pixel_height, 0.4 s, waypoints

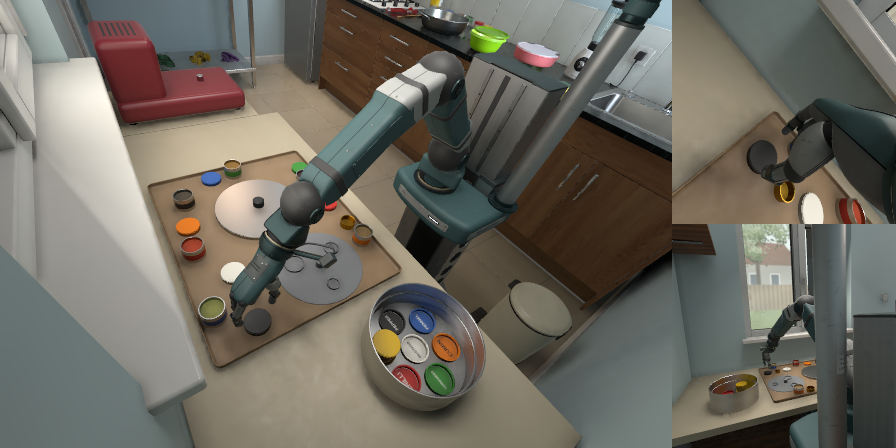R -79 564 295, 0 100 0, -72 -1 -70, 39, tips 15 10 124, 15 84 126, 6 43 74. Base. Camera 626, 10 71 69, 99 -14 0

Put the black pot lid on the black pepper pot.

R256319020500500500503t500498500i500502500m500500500 B500500500
